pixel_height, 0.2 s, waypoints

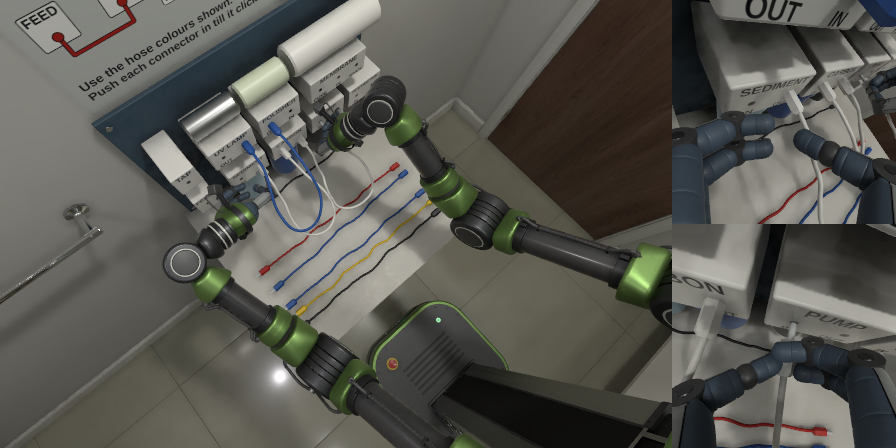R -6 790 474, -32 81 50, 54 -28 79, 0, tips 0 -10 129, 12 0 127, -12 14 131. L -174 762 312, 10 56 82, 94 -33 11, 15, tips 0 16 129, 12 -16 131, -12 -15 130. Base. Camera 991, 2 96 29, 100 -2 0

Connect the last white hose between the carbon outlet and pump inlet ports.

R325129200t500505498i500500500m500487491 L251187229500500500499t500500500i500499501m500499501 B500500500
